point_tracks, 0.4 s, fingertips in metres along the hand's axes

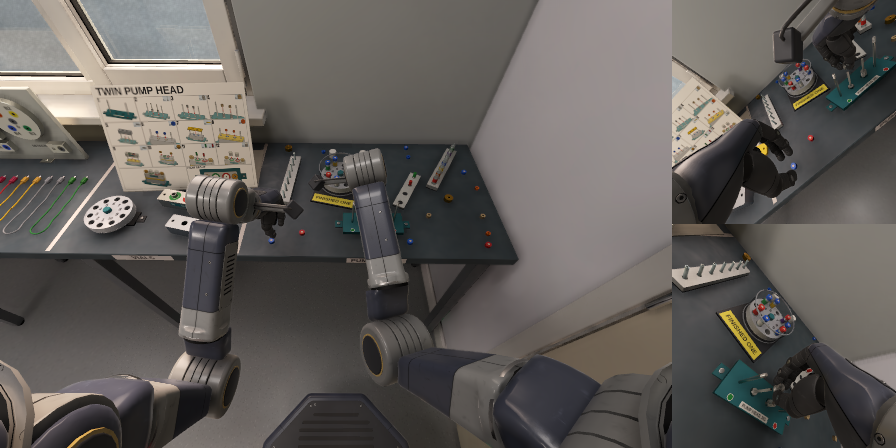R 81 -58 727, 21 60 77, 1 -79 61, 6, tips 15 35 124, 24 55 126, 7 56 126, -10 41 61, -21 40 55. L -141 6 637, 0 62 78, -14 78 -62, 20, tips 15 -29 125, 24 -64 126, 7 -64 125, -10 -41 66, -21 -39 60. Base. Head 0 52. Camera 635, 0 -61 -79
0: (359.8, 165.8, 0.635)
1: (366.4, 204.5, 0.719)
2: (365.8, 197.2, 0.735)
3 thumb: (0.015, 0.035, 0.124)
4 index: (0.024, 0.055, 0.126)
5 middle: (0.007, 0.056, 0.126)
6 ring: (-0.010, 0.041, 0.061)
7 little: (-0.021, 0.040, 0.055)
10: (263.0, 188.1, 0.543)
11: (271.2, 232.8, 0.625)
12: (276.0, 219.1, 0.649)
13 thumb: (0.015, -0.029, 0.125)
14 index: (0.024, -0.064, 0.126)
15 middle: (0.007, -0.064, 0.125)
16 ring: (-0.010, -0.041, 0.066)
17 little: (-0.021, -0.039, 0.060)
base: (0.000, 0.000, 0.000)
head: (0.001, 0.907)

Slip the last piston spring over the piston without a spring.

0: (360.3, 167.6, 0.639)
1: (366.6, 205.0, 0.725)
2: (366.2, 199.4, 0.737)
3 thumb: (0.016, 0.040, 0.123)
4 index: (0.024, 0.053, 0.125)
5 middle: (0.007, 0.053, 0.124)
6 ring: (-0.010, 0.042, 0.061)
10: (263.1, 188.1, 0.543)
11: (271.2, 232.8, 0.625)
12: (276.0, 219.1, 0.649)
14 index: (0.024, -0.064, 0.125)
